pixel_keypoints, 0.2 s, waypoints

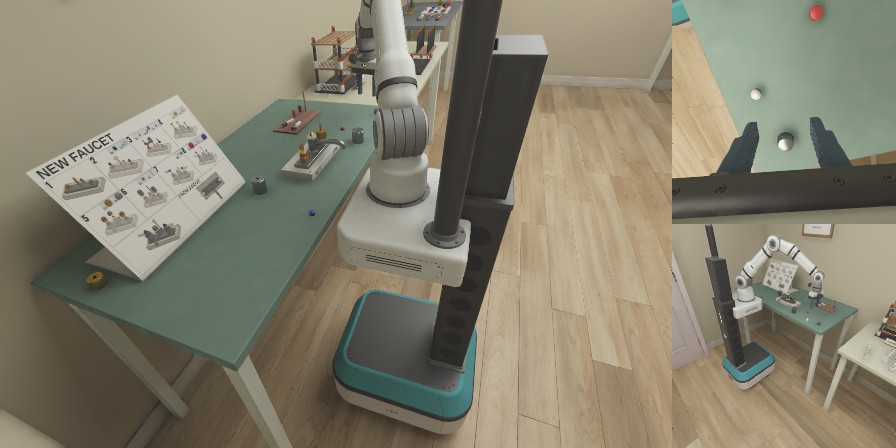R 123 -519 1345, 8 76 65, -84 -30 45, 52. Base. Camera 1457, -8 -76 -64

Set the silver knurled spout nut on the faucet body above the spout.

R537258535545306535529304531
